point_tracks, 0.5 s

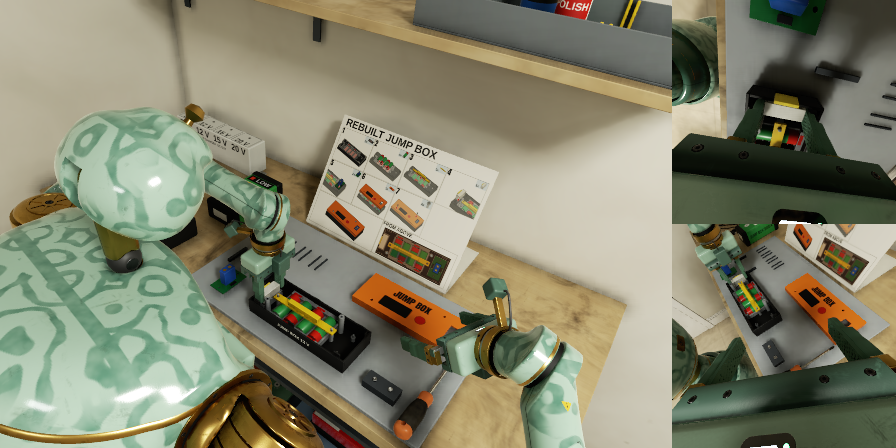R 166 173 783, -42 1 91, 88 -25 41, 110. L -142 138 1037, -6 78 62, 61 -46 64, 49. Base. Camera 804, 5 -79 -61
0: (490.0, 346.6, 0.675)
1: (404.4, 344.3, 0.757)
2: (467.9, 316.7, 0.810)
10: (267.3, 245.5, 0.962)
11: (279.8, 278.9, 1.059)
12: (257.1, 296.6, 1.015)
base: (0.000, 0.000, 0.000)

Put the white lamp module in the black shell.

0: (489.8, 346.5, 0.675)
1: (404.3, 344.3, 0.757)
2: (467.8, 316.7, 0.810)
10: (267.2, 247.4, 0.964)
11: (278.3, 281.3, 1.059)
12: (258.4, 297.0, 1.020)
